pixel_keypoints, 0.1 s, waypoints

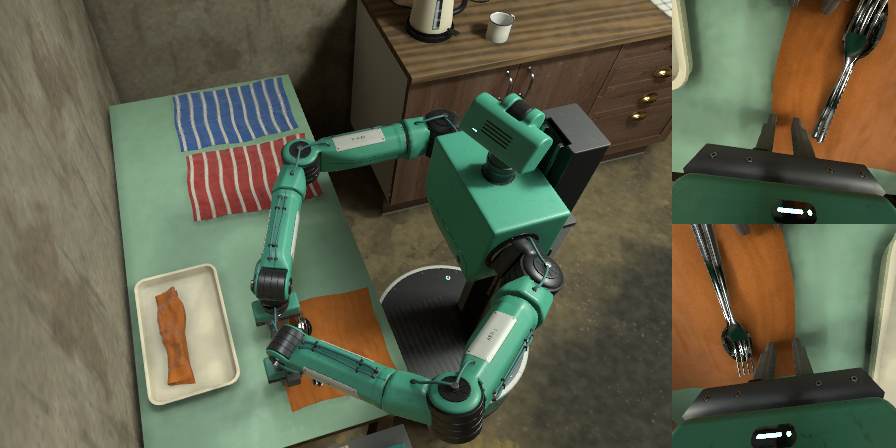R -148 267 1439, -2 61 79, -96 21 -19, 24. L -110 377 1358, -3 56 83, 96 -22 19, 23. Base. Camera 2139, 2 -60 -80

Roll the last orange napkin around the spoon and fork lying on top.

R440619505450651504434656504 L453704505463726504446733504 B500500500
